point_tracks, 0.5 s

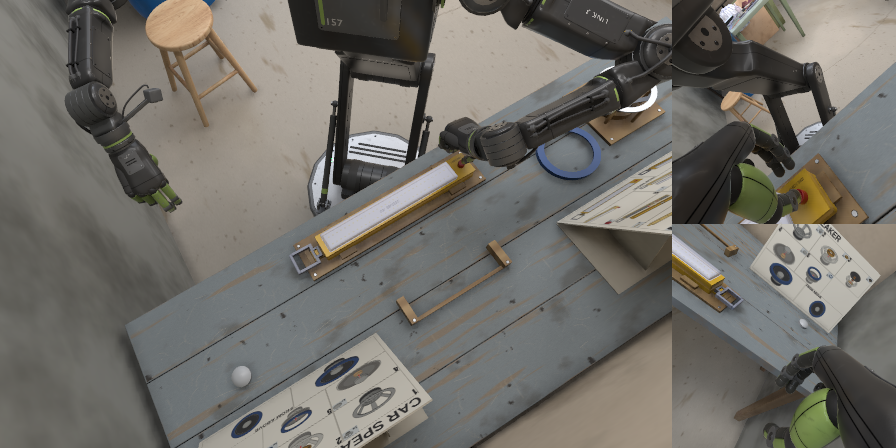R -355 -68 919, 9 36 93, 50 79 -36, 42, tips 15 18 124, 23 75 125, 6 75 125, -10 41 66, -21 39 60. L 285 -162 983, 8 37 93, 38 85 -37, 21, tips 15 -29 124, 23 -65 125, 6 -65 126, -10 -41 65, -22 -39 59. Base. Camera 951, -8 -37 -93
0: (139.2, 163.1, 0.807)
1: (162.8, 179.9, 0.930)
2: (173.3, 202.2, 0.908)
3: (0.015, 0.018, 0.124)
4: (0.023, 0.075, 0.125)
5: (0.006, 0.075, 0.125)
6: (-0.010, 0.041, 0.066)
7: (-0.021, 0.039, 0.060)
10: (471.3, 120.7, 0.872)
11: (464.6, 158.9, 0.975)
12: (455.7, 144.7, 0.990)
13: (0.015, -0.029, 0.124)
14: (0.023, -0.065, 0.125)
15: (0.006, -0.065, 0.126)
16: (-0.010, -0.041, 0.065)
17: (-0.022, -0.039, 0.059)
base: (0.000, 0.000, 0.000)

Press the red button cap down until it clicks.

10: (469.2, 122.1, 0.884)
11: (462.8, 159.6, 0.988)
12: (454.0, 145.5, 1.003)
14: (0.023, -0.066, 0.125)
17: (-0.021, -0.039, 0.059)
